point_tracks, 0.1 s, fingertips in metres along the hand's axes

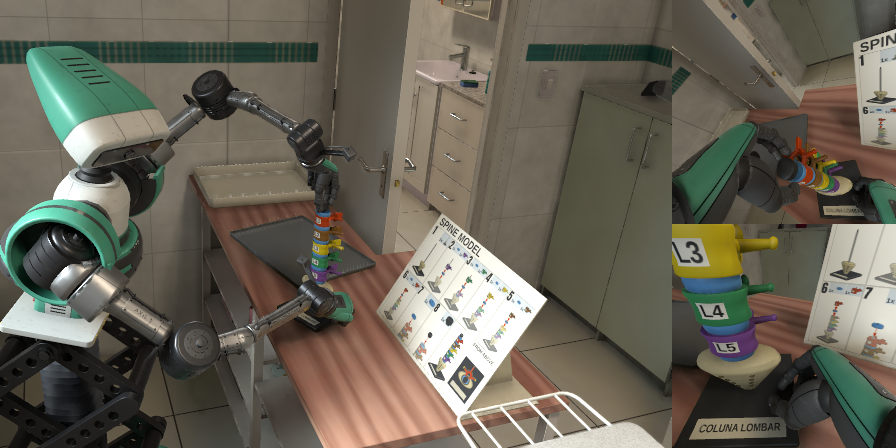R -23 230 1749, -32 50 81, 88 -16 45, 2, tips 21 33 123, 17 58 122, 6 44 73, -10 41 65, -21 39 58. L -29 -50 1672, -8 91 42, -38 36 -85, 38, tips 15 -20 124, 24 -73 125, 6 -73 125, -10 -40 66, -21 -39 60. Base. Camera 958, 7 -91 -41
0: (341.3, 294.0, 1.652)
1: (321.9, 314.6, 1.744)
2: (329.7, 312.7, 1.754)
3 thumb: (0.021, 0.033, 0.123)
4 index: (0.017, 0.058, 0.122)
5 middle: (0.006, 0.044, 0.073)
6 ring: (-0.010, 0.041, 0.065)
7 little: (-0.021, 0.039, 0.058)
10: (326.7, 155.5, 1.622)
11: (318.2, 206.4, 1.647)
12: (327.6, 198.5, 1.696)
13 thumb: (0.015, -0.020, 0.124)
14 index: (0.024, -0.073, 0.125)
15 middle: (0.006, -0.073, 0.125)
16 ring: (-0.010, -0.040, 0.066)
17 little: (-0.021, -0.039, 0.060)
base: (0.000, 0.000, 0.000)

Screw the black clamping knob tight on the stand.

0: (340.6, 300.1, 1.659)
1: (319.1, 321.4, 1.747)
2: (330.4, 318.8, 1.762)
3 thumb: (0.015, 0.028, 0.124)
4 index: (0.015, 0.065, 0.125)
5 middle: (0.006, 0.044, 0.072)
6 ring: (-0.010, 0.041, 0.064)
10: (327.5, 156.1, 1.624)
11: (319.0, 207.0, 1.649)
12: (328.2, 199.0, 1.698)
14 index: (0.024, -0.072, 0.125)
17 little: (-0.021, -0.039, 0.059)
